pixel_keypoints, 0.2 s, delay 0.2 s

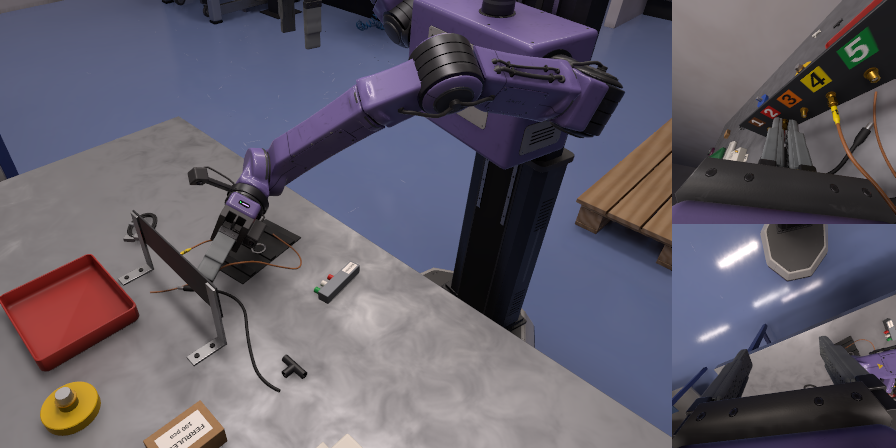R -69 -364 994, 1 78 63, 49 54 -68, 94. L -193 74 775, -34 78 -53, -36 42 84, 8. Base. Camera 623, -1 -78 -63

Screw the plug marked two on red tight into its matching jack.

R460126499 L405482499368581505373567493 B500500500
